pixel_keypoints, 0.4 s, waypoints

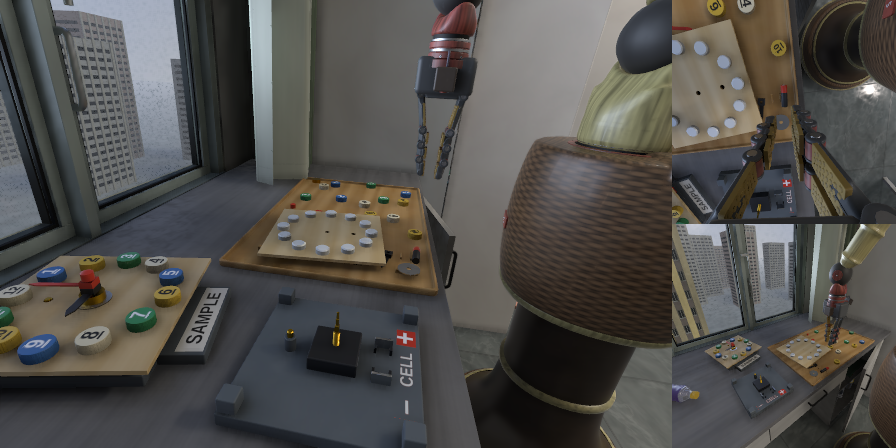R 175 -109 623, -5 92 39, 97 15 -22, 19. Base. Camera 334, 5 -92 -39

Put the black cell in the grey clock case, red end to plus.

R593419579573505573592510574 B500500500
